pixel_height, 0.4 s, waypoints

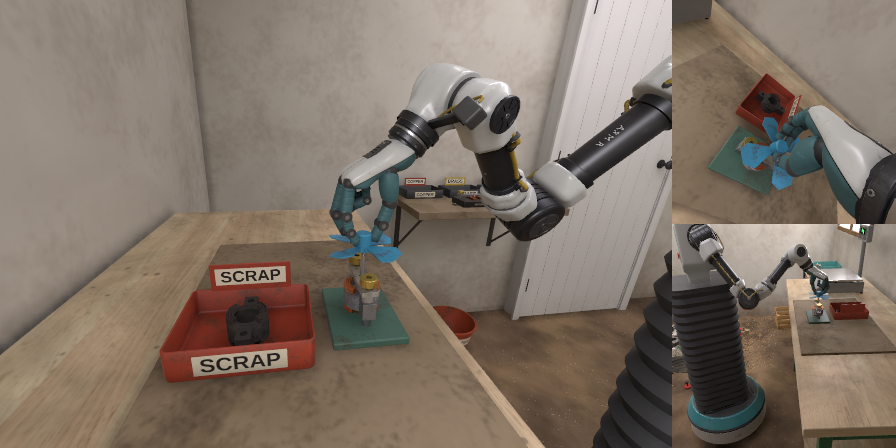R 46 152 418, -1 100 0, -99 -1 -15, 16, tips 15 32 124, 24 63 126, 6 62 125, -10 43 56, -22 42 51. Base. Camera 307, 1 31 95, 100 -2 0

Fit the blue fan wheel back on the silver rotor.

R363240143500500500485t502518494i499490497m500492497r500500500l501500501 B500500500
